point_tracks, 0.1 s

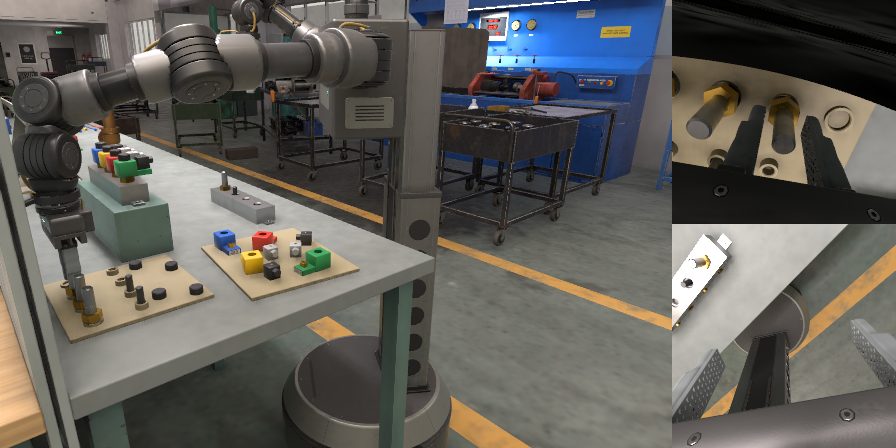R -254 -408 1425, 0 94 33, -13 -33 94, 110. L -451 89 816, 0 94 33, -63 -26 73, 33. Base. Camera 1253, 0 -94 -33
0: (247.9, 44.0, 1.385)
1: (249.3, 88.1, 1.364)
2: (251.1, 85.5, 1.486)
10: (58.3, 208.4, 0.776)
11: (68.6, 269.9, 0.835)
12: (75.5, 280.3, 0.796)
base: (0.000, 0.000, 0.000)

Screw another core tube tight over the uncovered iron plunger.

0: (247.8, 44.0, 1.385)
1: (249.2, 88.2, 1.364)
2: (251.0, 85.6, 1.486)
10: (58.1, 208.6, 0.776)
11: (70.5, 273.3, 0.823)
12: (73.1, 277.2, 0.808)
